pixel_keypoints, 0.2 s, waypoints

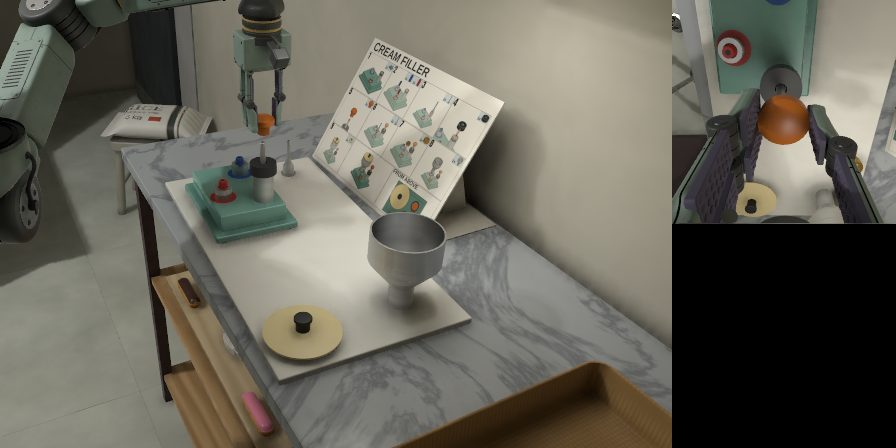R -126 -187 1127, -4 84 53, 88 -22 41, 36. Camera 664, 5 -85 -53

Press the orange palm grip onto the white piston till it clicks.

R425240500413345501438339497
